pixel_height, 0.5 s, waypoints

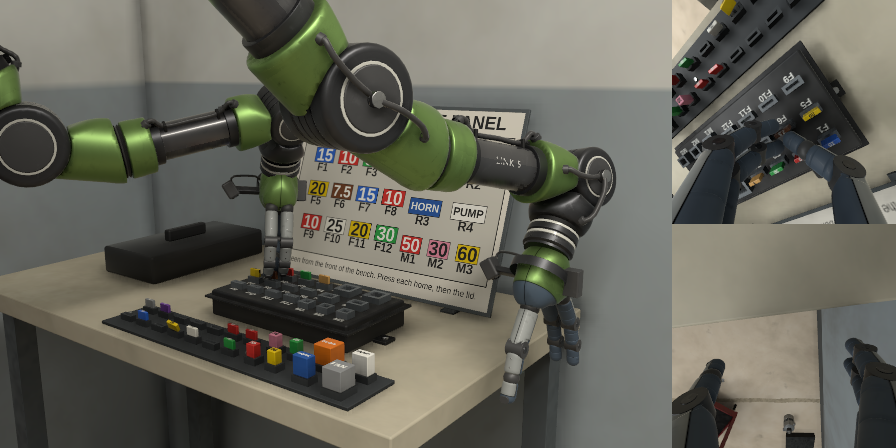R 239 371 844, 0 100 0, 66 0 75, 126, tips 0 -75 146, 12 74 147, -12 74 147. L -96 307 1090, -5 97 -22, -16 21 96, 0, tips 0 8 142, 12 -14 146, -12 -6 144. Base. Camera 376, 0 22 98, 100 1 0

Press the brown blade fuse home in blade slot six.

R537369005500500500500 L273260079509539494508t500506503i500500500m500494502 B500500500
